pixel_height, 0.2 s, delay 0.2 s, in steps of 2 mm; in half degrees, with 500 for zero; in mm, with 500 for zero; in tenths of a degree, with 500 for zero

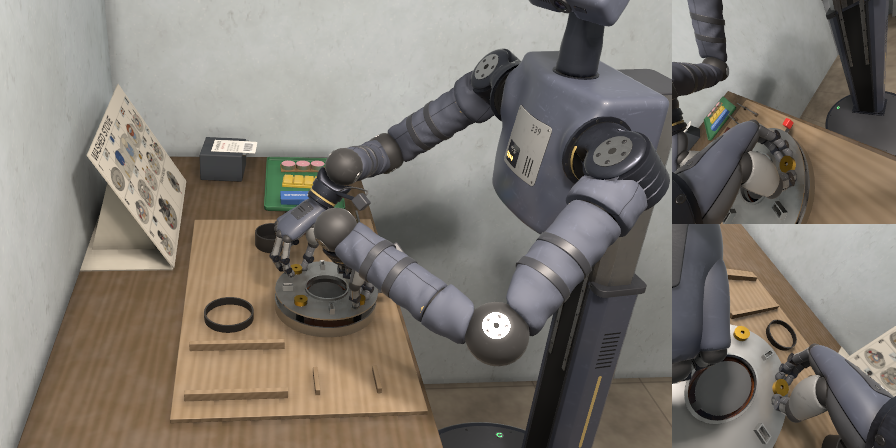R -35 804 1270, 0 100 0, -87 0 -49, 19, tips 15 31 124, 24 64 125, 6 65 125, -10 43 56, -22 42 51. L 87 803 1173, 0 100 0, -39 0 -92, 19, tips 16 -30 124, 24 -64 125, 6 -64 125, -10 -43 56, -22 -42 51. Base. Camera 1732, 3 48 87, 100 -5 0

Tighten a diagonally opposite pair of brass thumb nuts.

R296266464500493500486t501502500i500499500m500498499r500499502l501499502 L358296464500494500485t498497499i500502499m500501499r500501502l500501501
